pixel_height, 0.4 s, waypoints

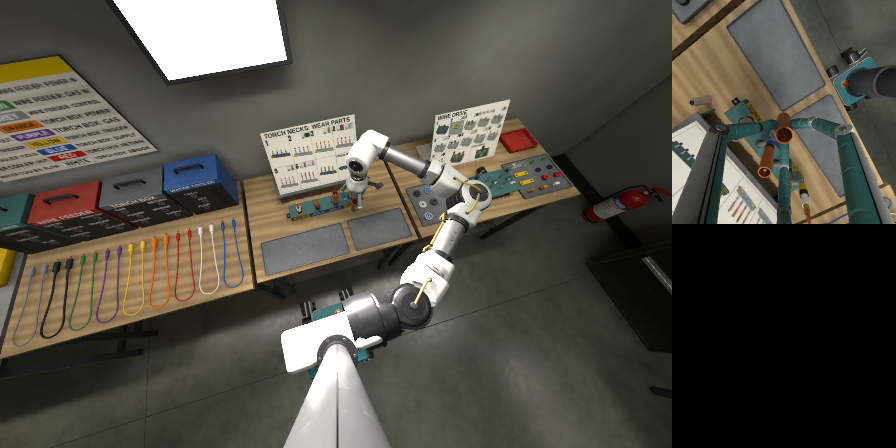R 76 851 468, 1 100 0, -73 0 -68, 22, tips 0 -17 199, 15 8 199, -15 9 199. Base. Camera 1074, 0 92 40, 100 0 0

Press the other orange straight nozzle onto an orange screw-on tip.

R329194257501500501485t500510497i486494495m513492495 B500500500
